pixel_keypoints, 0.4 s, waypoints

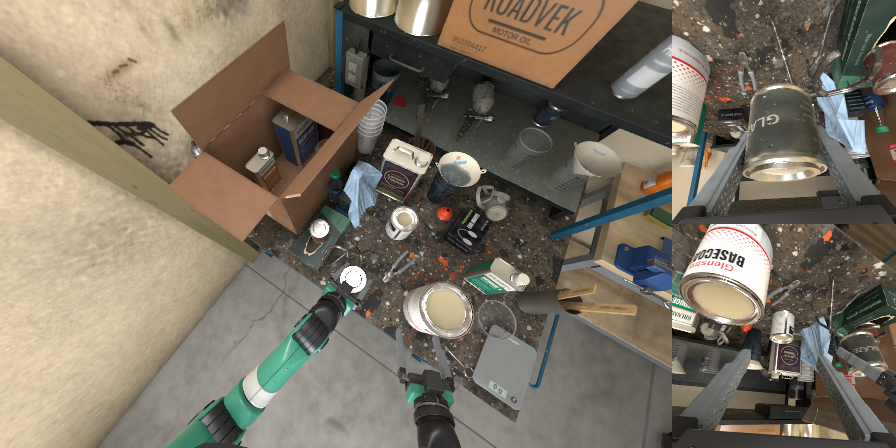R 201 282 555, 13 -47 87, -98 -16 7, 80. L 63 151 670, 47 -31 82, -79 -57 23, 71. Base. Head 10 69. Camera 943, 0 -36 -93

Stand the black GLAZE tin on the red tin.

R591749500 L474531593478502586499518598 B500500500
